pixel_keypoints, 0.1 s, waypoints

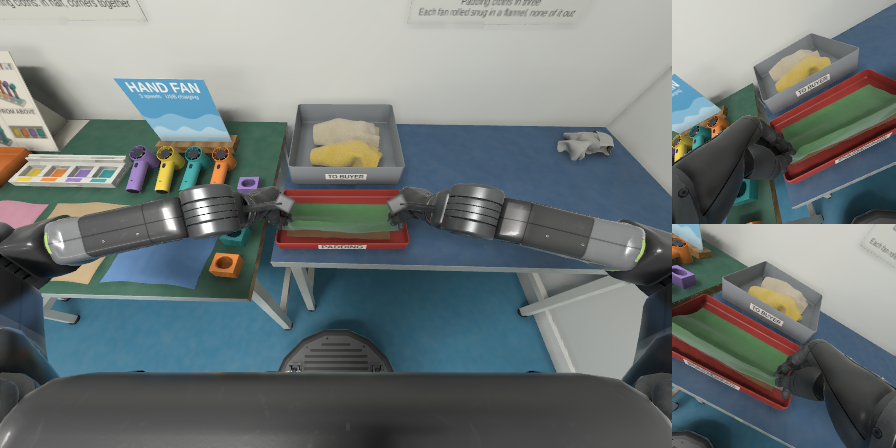R 140 -3 556, -20 53 82, 0 -84 54, 0, tips 18 49 124, 24 56 127, 5 35 117, -10 42 56, -22 42 51. L -122 -3 556, 22 53 82, -1 84 -54, 0, tips 17 -49 122, 26 -53 126, 5 -36 118, -10 -43 56, -22 -42 51. Base. Head 0 55. Camera 1373, 0 -54 -84

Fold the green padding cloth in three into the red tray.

R585439498559497495558483502t503537477i494476489m500498498r500500500l501499501 L423439497447495499448484498t504469481i492523489m499506497r500500500l501501500 B500501500 E500499
